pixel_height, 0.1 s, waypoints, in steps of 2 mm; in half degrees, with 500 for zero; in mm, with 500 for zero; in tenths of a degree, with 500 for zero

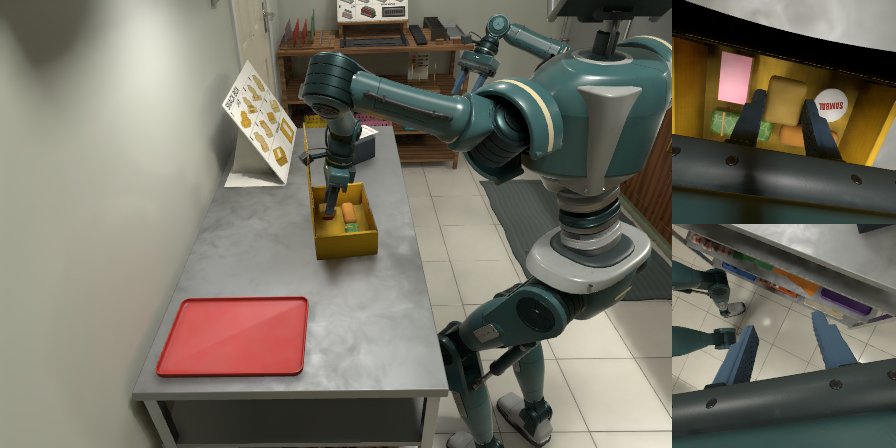R 369 514 1370, -45 83 -34, -59 2 81, 55. L -41 648 983, -23 97 -3, -11 0 99, 36. Base. Camera 1533, -2 58 81, 100 4 0

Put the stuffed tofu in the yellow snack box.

R462093509 L329221416500500500498 B500500500
